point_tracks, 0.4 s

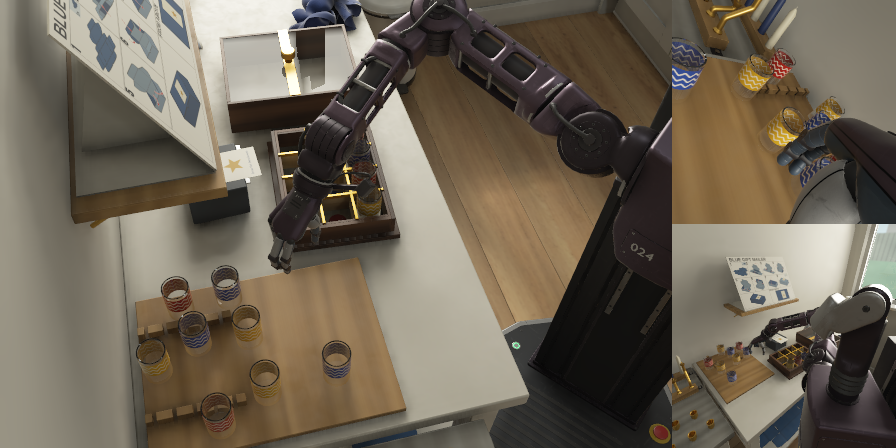R -60 45 1213, 1 61 79, -66 60 -46, 62, tips 13 2 105, 20 76 105, 5 77 105, -8 33 55, -18 33 50. Base. Camera 1102, 0 -61 -79
0: (294.4, 204.6, 1.118)
1: (315.0, 235.4, 1.232)
2: (281.0, 266.4, 1.194)
3: (0.013, 0.002, 0.105)
4: (0.020, 0.076, 0.105)
5: (0.005, 0.077, 0.105)
6: (-0.008, 0.033, 0.055)
7: (-0.018, 0.033, 0.050)
base: (0.000, 0.000, 0.000)

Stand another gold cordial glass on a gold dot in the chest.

0: (252.0, 245.0, 1.072)
1: (278.4, 275.0, 1.184)
2: (237.7, 304.8, 1.149)
3: (0.013, 0.001, 0.105)
6: (-0.008, 0.033, 0.054)
7: (-0.017, 0.033, 0.049)
